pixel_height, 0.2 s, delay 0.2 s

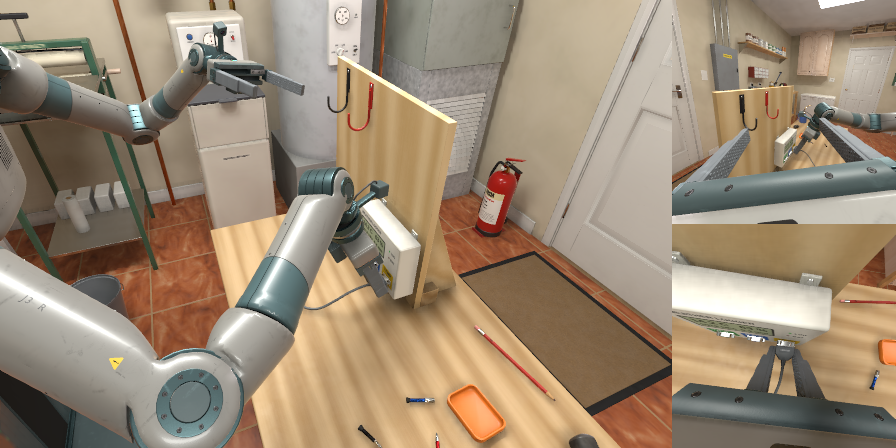R 84 549 546, 37 92 15, 38 0 -92, 31. L -126 266 849, 75 7 -65, -63 -20 -75, 128. Camera 612, 1 59 80, 100 -1 0

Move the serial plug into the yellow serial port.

R371282066500500500533 L275089347500500500500
